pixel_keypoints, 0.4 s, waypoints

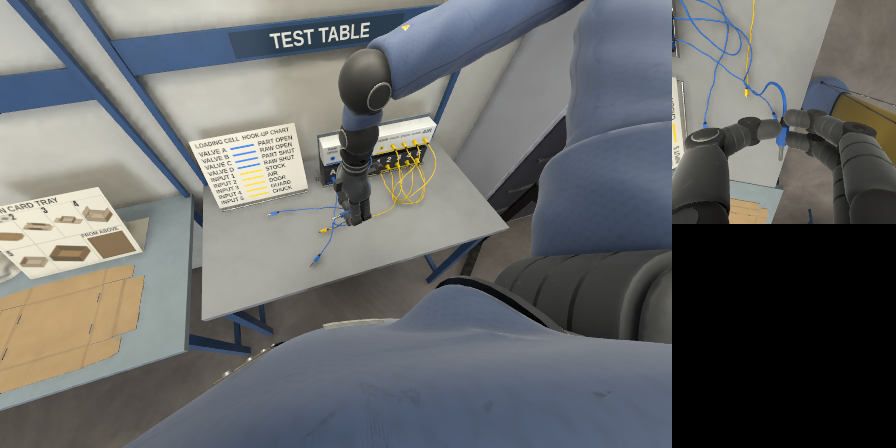R 38 -34 661, -3 54 84, 46 75 -47, 3, tips 0 -15 160, 15 9 161, -15 12 161. Base. Head -17 57. Camera 846, 0 -54 -84

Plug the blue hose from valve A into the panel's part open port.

R548417558540455551541461557t500523483i500481487m500479487 E501500
